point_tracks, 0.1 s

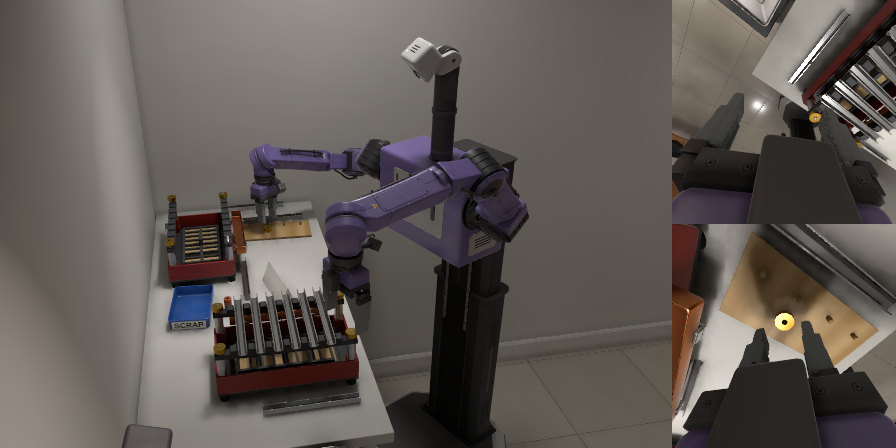R -229 -26 2283, 1 89 46, 62 -37 70, 42. L 20 186 1404, 1 89 46, -59 -37 72, 94. Base. Camera 1975, -1 -89 -46
0: (264.2, 182.0, 2.228)
1: (259.6, 218.4, 2.261)
2: (272.5, 211.7, 2.305)
10: (344.7, 263.6, 1.349)
11: (328.6, 301.5, 1.445)
12: (362.3, 327.3, 1.363)
base: (0.000, 0.000, 0.000)

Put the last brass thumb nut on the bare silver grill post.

0: (264.3, 188.4, 2.240)
1: (260.0, 224.5, 2.273)
2: (272.9, 217.7, 2.316)
10: (344.6, 263.6, 1.349)
11: (328.6, 301.6, 1.445)
12: (362.2, 327.3, 1.363)
